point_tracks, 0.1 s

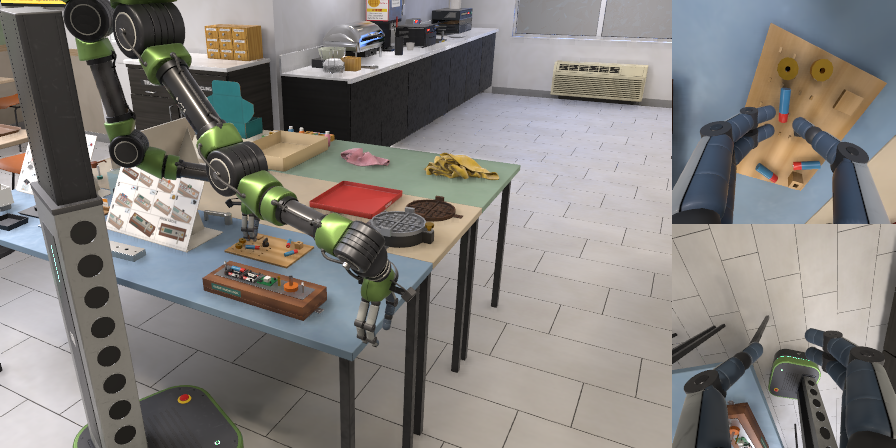R 89 223 1236, 2 92 40, -58 34 -74, 46, tips 0 -32 145, 12 31 147, -12 31 147. L -283 37 2021, 2 92 40, 21 -39 90, 19, tips 0 18 145, 12 -18 147, -12 -18 147. Base. Camera 902, -2 -92 -40
0: (378.0, 279.2, 1.188)
1: (385.6, 322.4, 1.261)
2: (369.0, 337.3, 1.211)
3: (0.000, -0.032, 0.145)
4: (0.012, 0.031, 0.147)
5: (-0.012, 0.031, 0.147)
10: (249.5, 200.9, 1.973)
11: (253.9, 231.4, 2.038)
12: (250.2, 236.0, 2.003)
13: (0.000, 0.018, 0.145)
14: (0.012, -0.018, 0.147)
15: (-0.012, -0.018, 0.147)
base: (0.000, 0.000, 0.000)

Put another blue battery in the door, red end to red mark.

0: (378.0, 279.2, 1.188)
1: (385.7, 322.3, 1.261)
2: (369.0, 337.3, 1.211)
4: (0.012, 0.030, 0.147)
5: (-0.012, 0.032, 0.147)
10: (250.0, 204.3, 1.979)
11: (254.9, 234.4, 2.045)
12: (250.9, 239.4, 2.008)
13: (0.000, 0.020, 0.145)
14: (0.012, -0.019, 0.147)
